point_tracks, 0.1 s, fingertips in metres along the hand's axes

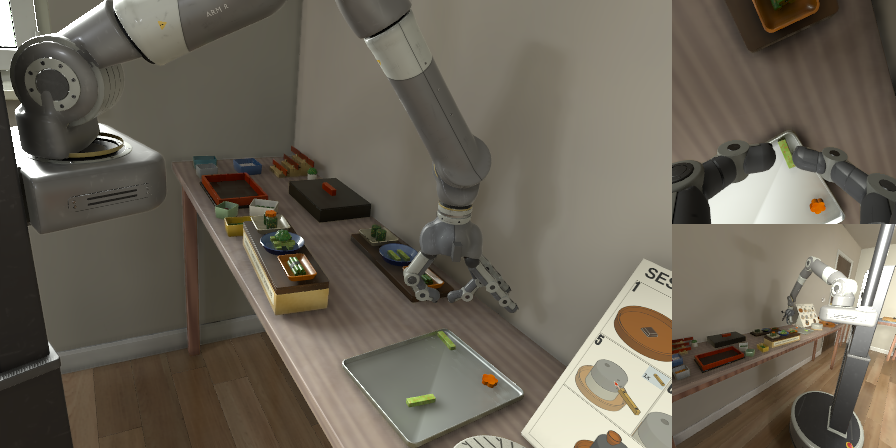R 209 147 968, -2 90 43, 100 3 -3, 15, tips 0 -20 158, 30 125 157, 0 18 160, -30 122 159. Base. Camera 580, 9 -91 -40
0: (449.2, 243.9, 0.917)
1: (433.3, 298.0, 0.969)
2: (451.2, 298.7, 0.968)
3 thumb: (0.000, -0.020, 0.158)
4 index: (0.030, 0.125, 0.157)
5 middle: (0.000, 0.018, 0.160)
6 ring: (-0.030, 0.122, 0.159)
base: (0.000, 0.000, 0.000)

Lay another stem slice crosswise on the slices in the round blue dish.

0: (452.3, 251.2, 0.904)
1: (436.7, 306.4, 0.954)
2: (454.3, 305.3, 0.958)
6 ring: (-0.030, 0.125, 0.156)
